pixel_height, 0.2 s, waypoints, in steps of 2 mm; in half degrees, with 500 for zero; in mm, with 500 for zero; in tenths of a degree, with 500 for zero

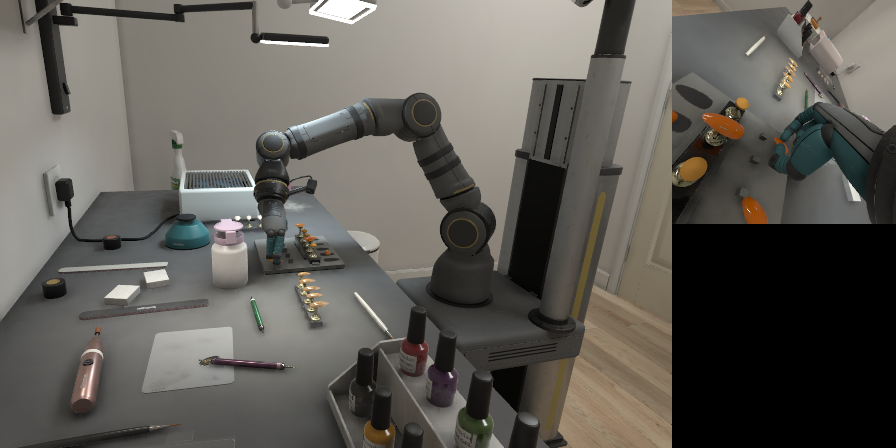R -95 329 759, 0 100 -2, 7 -2 -100, 2, tips 15 28 90, 15 48 91, 6 37 55. Base. Camera 1093, 1 31 95, 100 -4 0

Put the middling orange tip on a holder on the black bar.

R276250393500500500498t500503499i500497499m500500500 B500500500
